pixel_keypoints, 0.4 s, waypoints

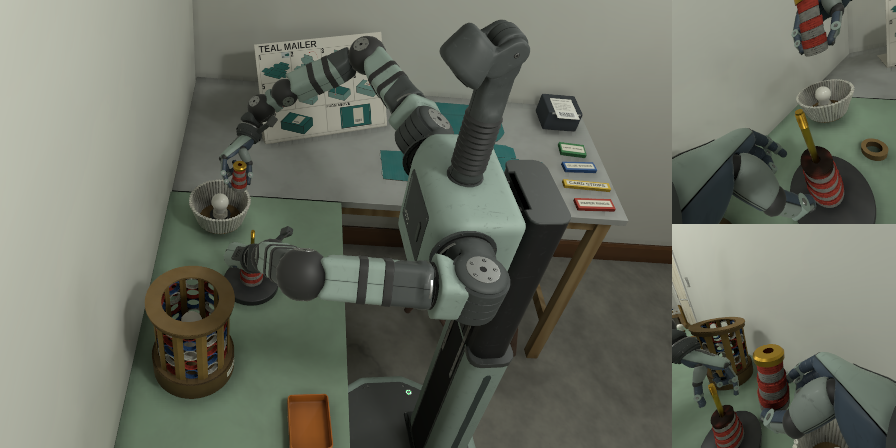R -237 -102 1678, 20 98 -3, -92 18 -34, 20, tips 12 17 104, 12 62 105, 5 37 53, -8 36 47. L -214 89 1640, 8 36 93, 91 35 -21, 37, tips 13 -5 105, 13 -73 106, 5 -37 62, -8 -34 55. Base. Camera 1368, 11 -70 -70

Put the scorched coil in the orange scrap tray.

R393365500407435498397437501t502513497i502486497m500500500r500500500 L404522516424552515405541515t500497500i500503499m500500499r499500500 B500500500
